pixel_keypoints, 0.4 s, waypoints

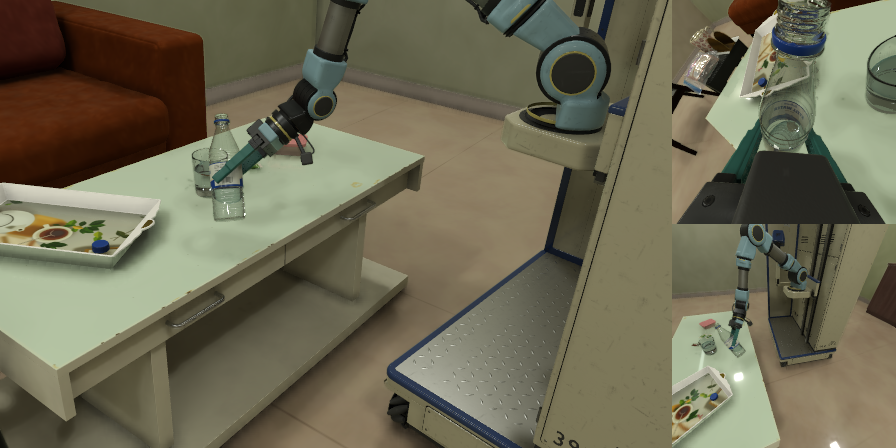R -224 -89 1259, -75 66 1, 9 9 99, 54. Camera 630, 6 -88 -47

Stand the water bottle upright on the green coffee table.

R439378479389434496396428491
